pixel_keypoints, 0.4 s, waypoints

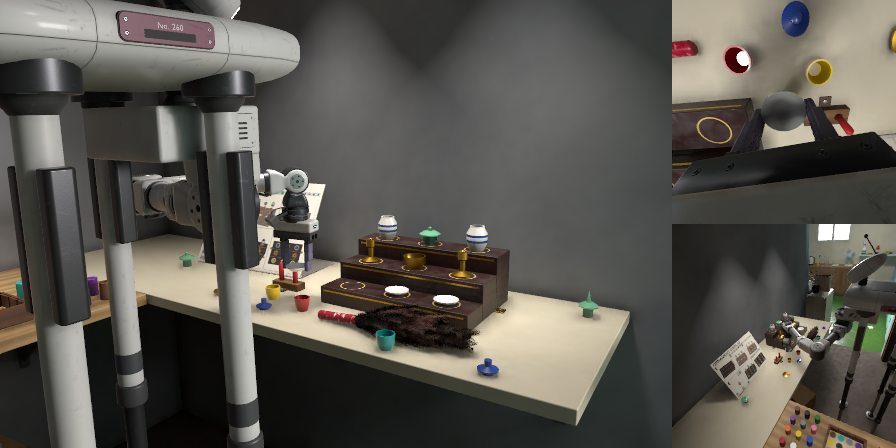R -102 107 1469, 1 98 20, -89 -8 44, 55. Base. Camera 485, -2 -98 -20

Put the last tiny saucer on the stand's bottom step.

R499493483511564483489559484
